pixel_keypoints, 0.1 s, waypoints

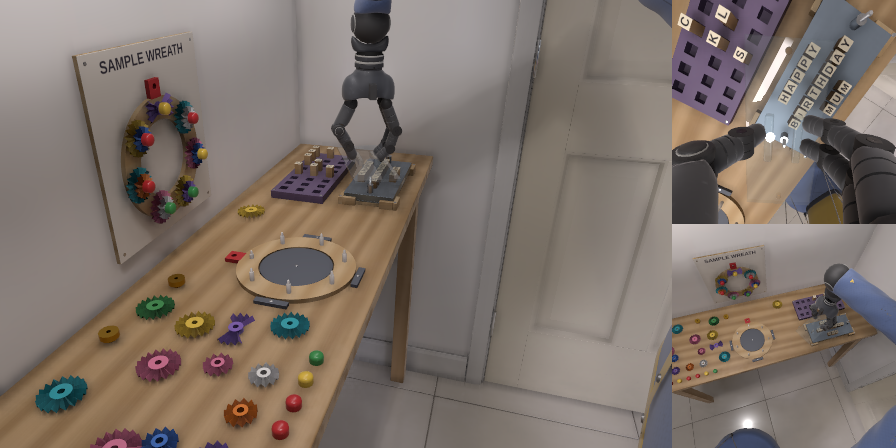R 67 -162 1152, -1 90 44, 99 -7 15, 39, tips 0 -32 176, 15 30 178, -15 30 178. Base. Camera 478, 0 -89 -45

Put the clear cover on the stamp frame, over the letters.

R540303528528382532547382522t500518495i500486496m500486496 B500500500
